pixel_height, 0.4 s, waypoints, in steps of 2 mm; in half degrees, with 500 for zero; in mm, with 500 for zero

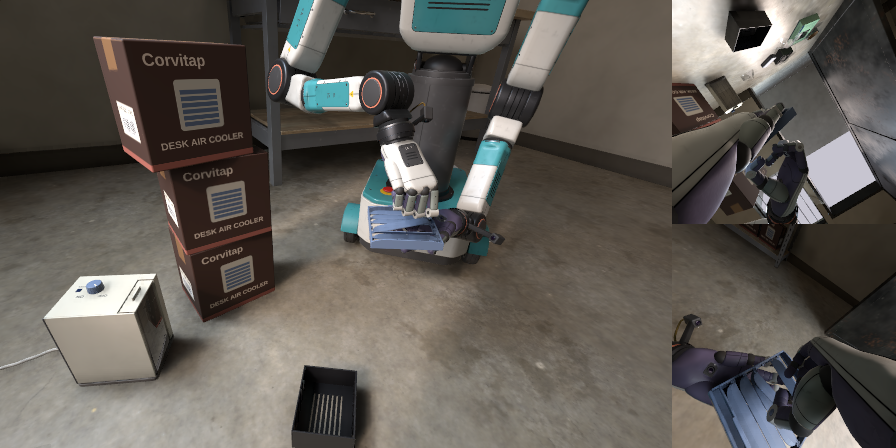R 156 266 527, 5 99 16, 40 12 -91, 4, tips 17 30 103, 18 64 104, 6 36 86, -8 31 78, -18 32 70. L 196 242 521, -32 -86 -41, 75 -49 45, 27, tips 55 -104 75, 27 -141 91, 4 -151 96, -18 -142 92, -40 -120 81. Camera 575, 3 49 87, 100 -5 0

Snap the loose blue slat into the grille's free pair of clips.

R409217150507518500505t500497501i499505502m500501501r500500500l500500501 L436205166500500500499t500500500i500500501m500500501r500500500l500500500
